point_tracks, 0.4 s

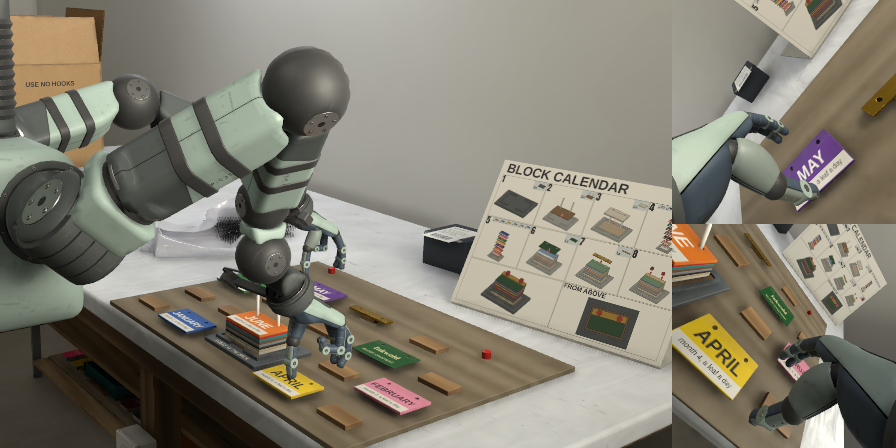R -29 196 1244, -3 97 25, 79 -13 60, 66, tips 12 0 104, 20 78 105, 5 79 105, -8 34 55. L -26 80 1686, -2 97 26, -78 14 -61, 66, tips 13 0 105, 20 -79 105, 5 -78 105, -8 -34 56. Base. Camera 566, 4 -97 -25
0: (316.5, 281.5, 1.214)
1: (289.1, 370.8, 1.218)
2: (338.9, 356.8, 1.270)
3: (0.012, 0.000, 0.104)
4: (0.020, 0.078, 0.105)
5: (0.005, 0.079, 0.105)
6: (-0.008, 0.034, 0.055)
10: (322.7, 203.8, 1.655)
11: (303.1, 269.5, 1.660)
12: (339.1, 261.8, 1.712)
13: (0.013, 0.000, 0.105)
14: (0.020, -0.079, 0.105)
15: (0.005, -0.078, 0.105)
16: (-0.008, -0.034, 0.056)
base: (0.000, 0.000, 0.000)

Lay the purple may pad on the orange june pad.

0: (316.5, 281.5, 1.214)
1: (289.1, 370.8, 1.218)
2: (338.8, 356.9, 1.270)
4: (0.020, 0.079, 0.105)
10: (322.8, 217.1, 1.661)
11: (303.2, 282.6, 1.666)
12: (339.3, 274.4, 1.718)
